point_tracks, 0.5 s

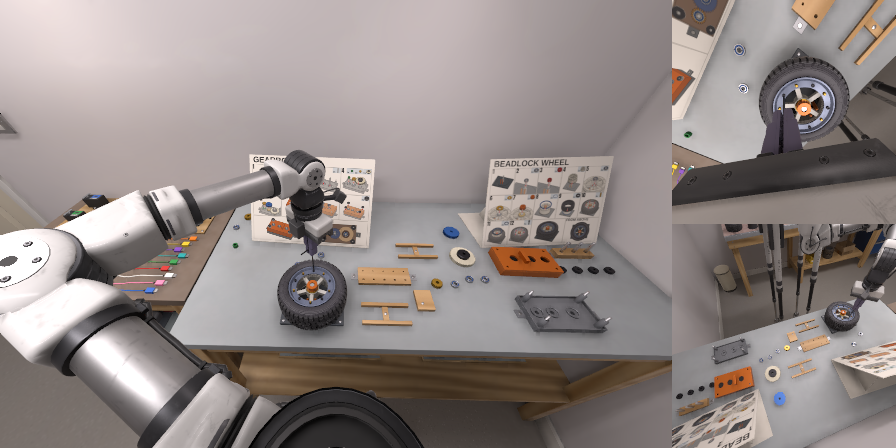R -62 64 610, 0 74 67, 72 46 -51, 2. Base. Head 0 42. Camera 627, 0 -74 -67
0: (307.0, 211.6, 0.529)
1: (307.7, 245.9, 0.615)
2: (313.5, 250.4, 0.604)
base: (0.000, 0.000, 0.000)
head: (0.001, 0.731)

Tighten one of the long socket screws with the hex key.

0: (307.1, 211.1, 0.530)
1: (307.0, 249.0, 0.607)
2: (314.5, 246.7, 0.613)
